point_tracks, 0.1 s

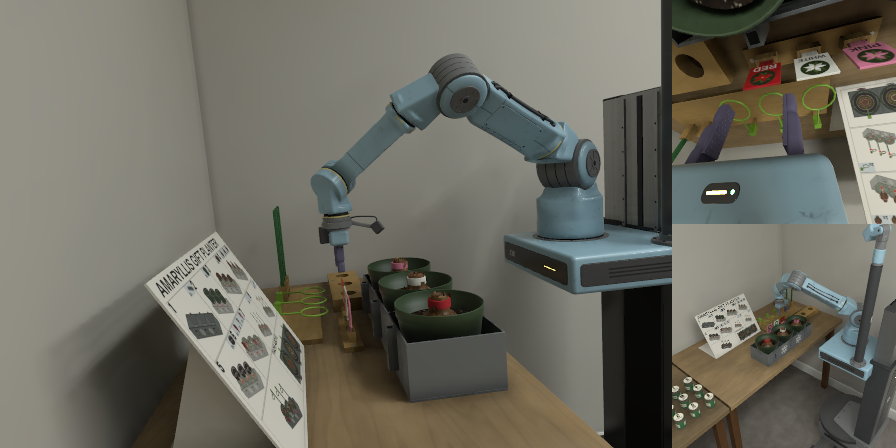R 12 98 1030, 9 99 12, 8 11 -99, 60. Base. Camera 369, -9 -99 -12
0: (335.2, 213.7, 1.015)
1: (338.6, 262.0, 1.069)
2: (341.8, 269.2, 0.990)
base: (0.000, 0.000, 0.000)

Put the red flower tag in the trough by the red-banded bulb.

0: (335.5, 217.6, 1.016)
1: (338.9, 265.7, 1.071)
2: (342.1, 273.2, 0.991)
